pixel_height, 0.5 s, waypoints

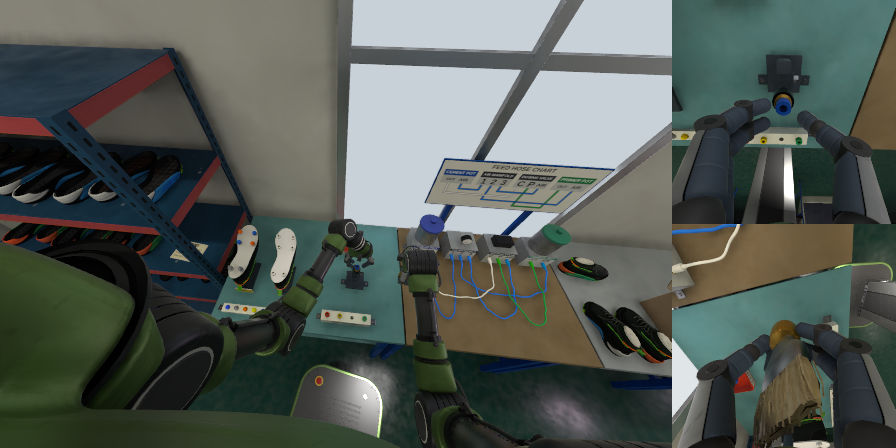R 253 783 365, 0 100 0, -24 0 -97, 25, tips 0 -22 145, 12 21 146, -12 20 146. L 90 829 432, 0 100 0, 98 1 -18, 29, tips 0 24 146, 12 -22 146, -12 -22 146. Base. Camera 1023, 0 79 61, 100 0 0

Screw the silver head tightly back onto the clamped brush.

R403274240500500500485t500516495i500487496m500490497 L353267216522518495501t500500500i500499500m500500500 B500500500
